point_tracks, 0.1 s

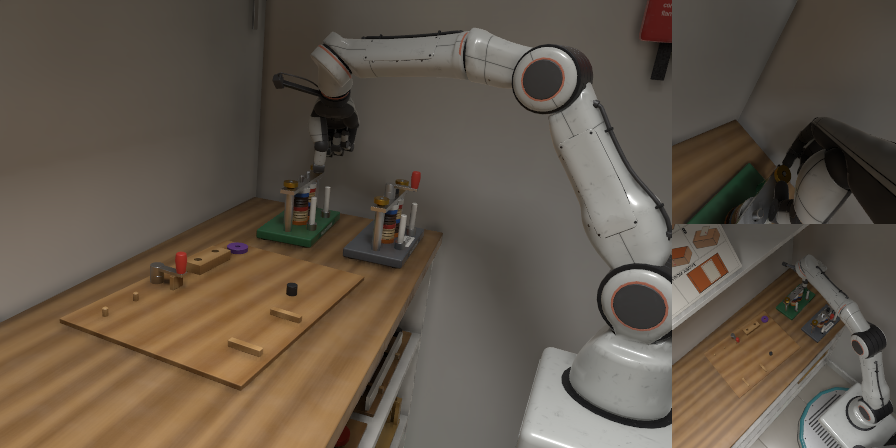R -40 -120 1318, -10 94 32, 4 -31 95, 12, tips 23 41 155, 25 87 157, 9 62 92, -14 58 82, -31 58 74. Base. Camera 1276, 9 -95 -31
0: (322.5, 118.3, 1.280)
1: (317.0, 172.2, 1.303)
2: (318.0, 169.0, 1.334)
3: (0.023, 0.041, 0.155)
4: (0.025, 0.087, 0.157)
5: (0.009, 0.062, 0.092)
6: (-0.014, 0.058, 0.082)
7: (-0.031, 0.058, 0.074)
base: (0.000, 0.000, 0.000)

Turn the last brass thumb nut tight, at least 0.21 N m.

0: (321.2, 118.0, 1.280)
1: (316.3, 172.0, 1.303)
2: (317.6, 168.8, 1.334)
3: (0.024, 0.041, 0.155)
4: (0.025, 0.089, 0.157)
5: (0.009, 0.062, 0.093)
6: (-0.014, 0.058, 0.084)
7: (-0.031, 0.058, 0.075)
